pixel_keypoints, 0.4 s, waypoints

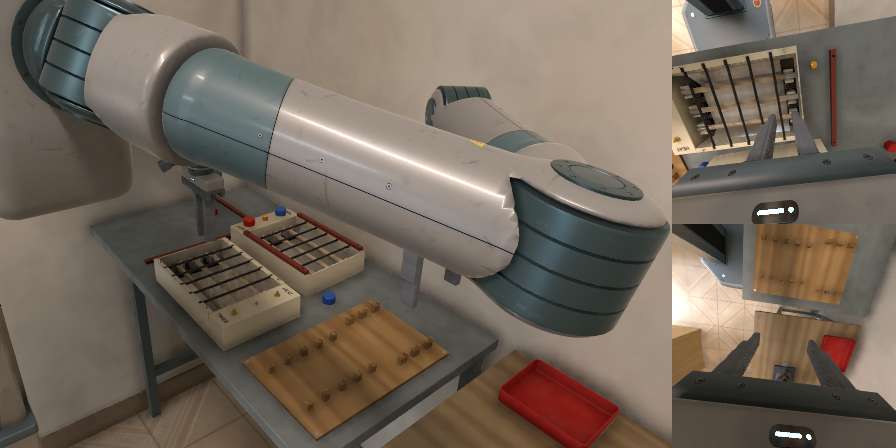R 143 92 774, -5 89 45, 76 -26 60, 88. L -323 24 1291, -5 89 45, -65 -37 67, 29. Base. Camera 725, 5 -89 -45

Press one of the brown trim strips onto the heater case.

R606483500 L352434568352491565360501567 B500500500
